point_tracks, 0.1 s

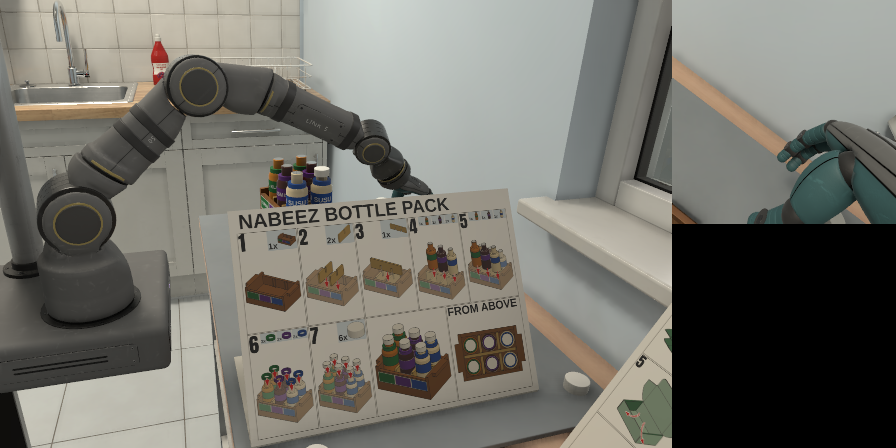R 149 -14 1105, -5 81 59, 96 -12 25, 53, tips 12 6 105, 18 72 105, 3 72 105. Base. Camera 540, 2 -92 -39
0: (416.5, 165.2, 1.034)
1: (391.5, 218.5, 1.096)
2: (424.6, 214.1, 1.114)
3: (0.012, 0.006, 0.105)
4: (0.018, 0.072, 0.105)
5: (0.003, 0.072, 0.105)
base: (0.000, 0.000, 0.000)

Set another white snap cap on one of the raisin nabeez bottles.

0: (448.9, 193.2, 0.990)
1: (422.5, 243.1, 1.065)
2: (458.8, 240.4, 1.071)
